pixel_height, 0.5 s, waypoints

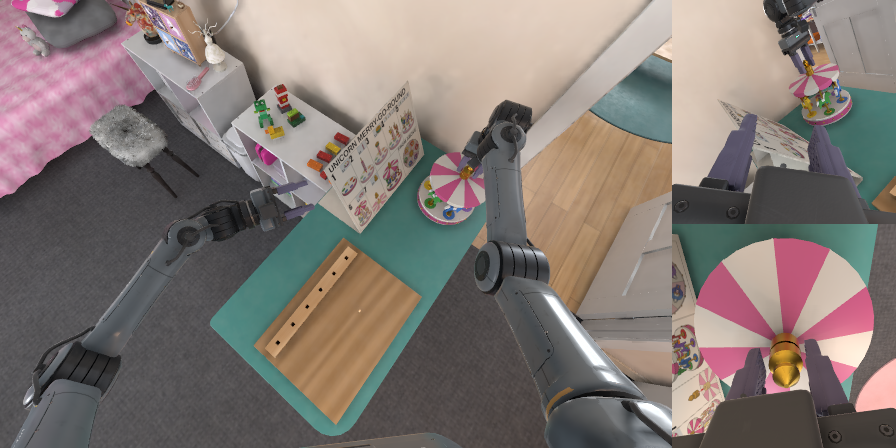R 398 706 449, 1 100 0, 86 -1 -51, 39. L -75 603 309, 92 7 38, 26 63 -74, 50. Base. Head -6 69. Camera 910, 0 93 36, 100 0 0

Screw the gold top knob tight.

R468168204500372500500 L304195307500500500500 B500500500
